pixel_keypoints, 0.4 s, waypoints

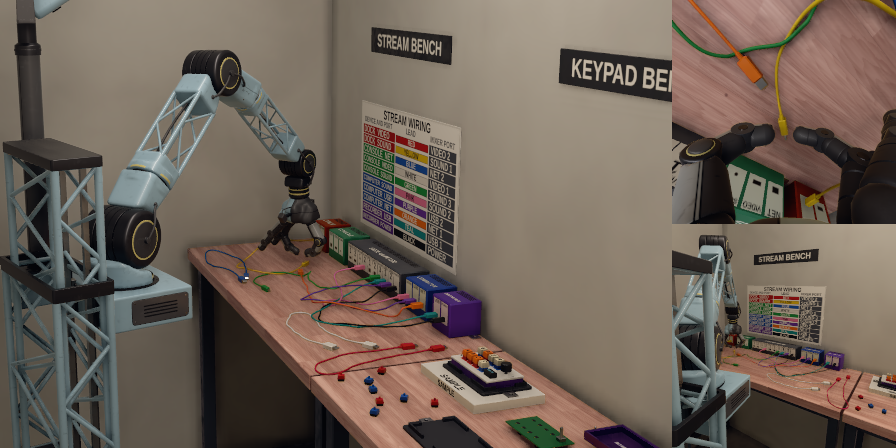R -99 88 3066, 4 95 30, -83 -14 55, 22, tips 0 -24 158, 30 125 157, 0 22 160, -30 124 157. Base. Camera 818, 1 -97 -23

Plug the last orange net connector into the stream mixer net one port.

R464473483473534483457533479t500499500i500500500m500501500r500500500 B500500500
